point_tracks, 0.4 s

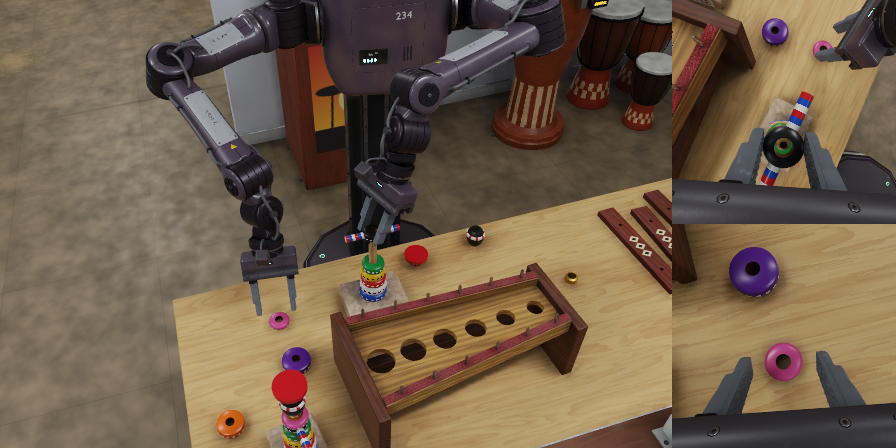R -124 170 1313, 10 94 33, -99 13 -7, 60. L 69 14 1220, -27 83 49, -59 -55 59, 37. Base. Camera 1085, -5 -71 -70
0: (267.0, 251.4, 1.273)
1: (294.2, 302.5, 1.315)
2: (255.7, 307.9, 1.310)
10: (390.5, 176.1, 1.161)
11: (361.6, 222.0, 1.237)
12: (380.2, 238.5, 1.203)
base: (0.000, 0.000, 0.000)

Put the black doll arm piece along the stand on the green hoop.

0: (266.9, 251.4, 1.273)
1: (294.2, 302.5, 1.316)
2: (255.7, 307.9, 1.310)
10: (390.1, 181.1, 1.168)
11: (363.6, 227.8, 1.241)
12: (377.9, 240.9, 1.215)
